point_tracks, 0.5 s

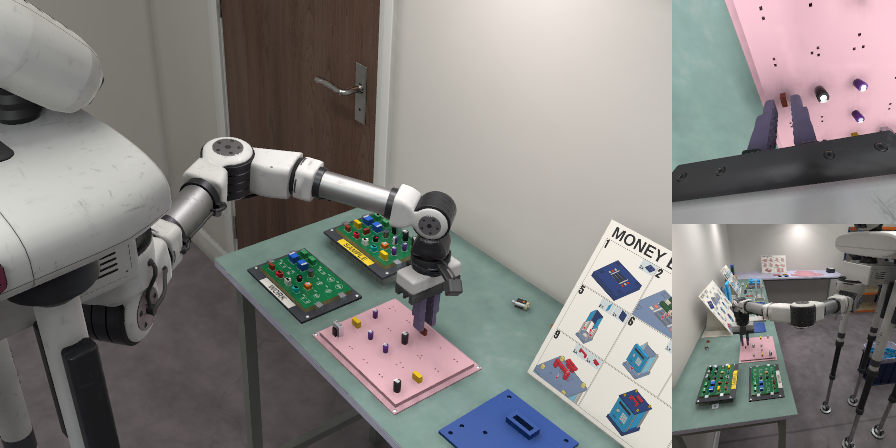R 161 175 1442, -1 85 53, -82 29 -49, 17. Base. Camera 953, 1 -85 -53
0: (428.5, 265.4, 1.378)
1: (431.5, 316.1, 1.451)
2: (415.8, 323.3, 1.433)
base: (0.000, 0.000, 0.000)

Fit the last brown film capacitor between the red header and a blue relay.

0: (427.9, 271.4, 1.385)
1: (430.9, 321.6, 1.458)
2: (415.3, 328.9, 1.440)
